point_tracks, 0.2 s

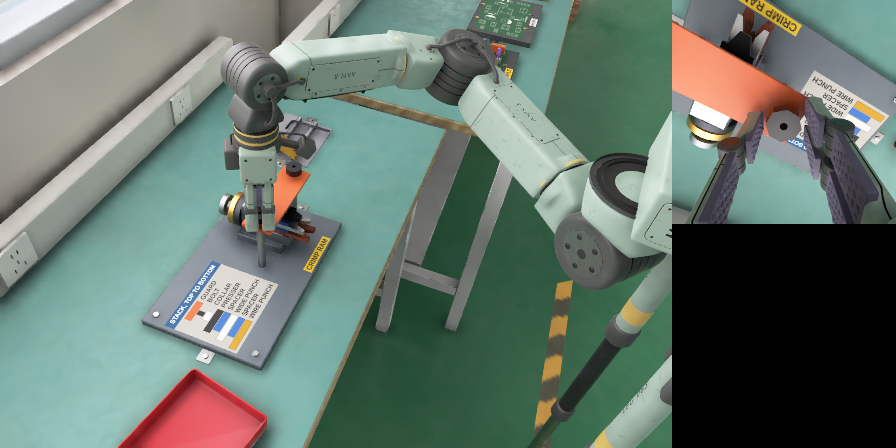R -123 -21 937, -7 70 71, 14 71 -69, 36. Base. Camera 806, 6 -70 -71
0: (256.2, 150.9, 0.852)
1: (257.7, 198.0, 0.956)
2: (259.3, 222.3, 0.917)
base: (0.000, 0.000, 0.000)

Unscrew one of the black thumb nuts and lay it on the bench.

0: (256.9, 151.0, 0.851)
1: (267.6, 198.0, 0.957)
2: (250.0, 222.4, 0.916)
